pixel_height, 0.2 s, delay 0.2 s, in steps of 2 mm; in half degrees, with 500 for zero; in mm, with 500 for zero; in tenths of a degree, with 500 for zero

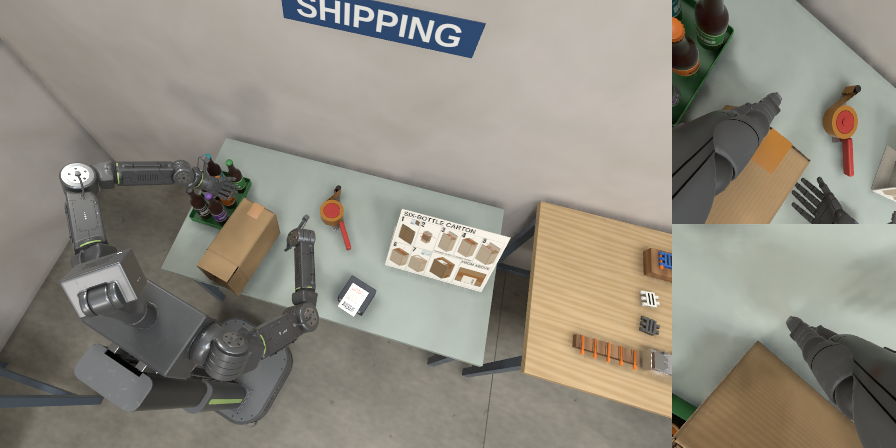R -220 1445 606, -81 31 50, 29 95 -12, 23, tips 47 87 62, 23 120 82, 4 127 89, -15 121 82, -34 103 72. L -360 1261 682, 88 29 -37, 6 -86 -51, 25, tips 47 -87 62, 22 -121 81, 4 -129 86, -15 -119 85, -33 -101 75. Base. Camera 2370, 0 91 40, 100 0 0

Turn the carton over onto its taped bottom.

R276233458518499494501t500500500i500500500m500503496r500500500 L230188568525508495499t499500500i500500500m500500500r499498497l499498497 B500500500
